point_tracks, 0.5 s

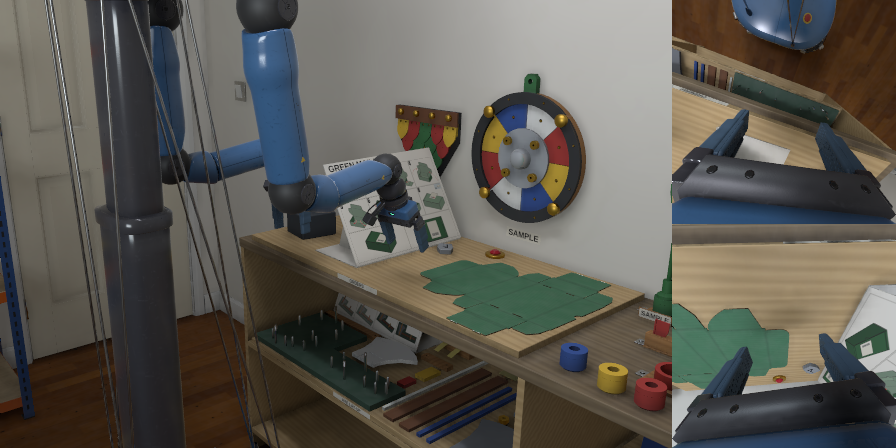R 182 45 1797, 28 79 55, -74 -19 65, 94. L -121 6 1928, 5 97 25, -74 -13 66, 94. Base. Camera 685, 0 -96 -29
0: (395.0, 202.9, 1.731)
1: (424.2, 245.2, 1.760)
2: (388.4, 236.1, 1.834)
10: (288.1, 182.3, 1.899)
11: (276.8, 222.5, 1.966)
12: (305.7, 228.1, 1.891)
base: (0.000, 0.000, 0.000)

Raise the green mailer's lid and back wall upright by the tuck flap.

10: (287.9, 182.3, 1.899)
11: (276.7, 222.5, 1.967)
12: (305.6, 228.1, 1.891)
base: (0.019, -0.056, -0.037)
